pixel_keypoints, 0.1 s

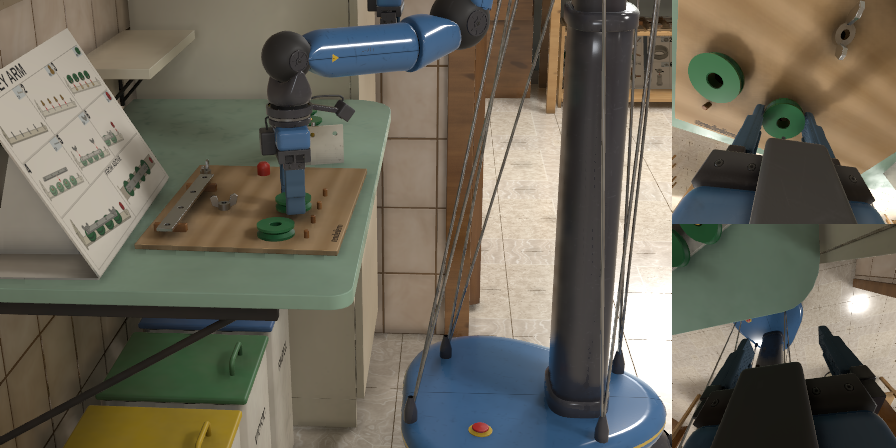R 113 -359 2194, 3 93 36, 13 -36 92, 94. L -66 -38 1657, 3 93 36, -16 -35 92, 55. Base. Camera 597, -2 -93 -36

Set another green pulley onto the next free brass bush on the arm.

R553151500 L453312496454415495459436498 B500500500
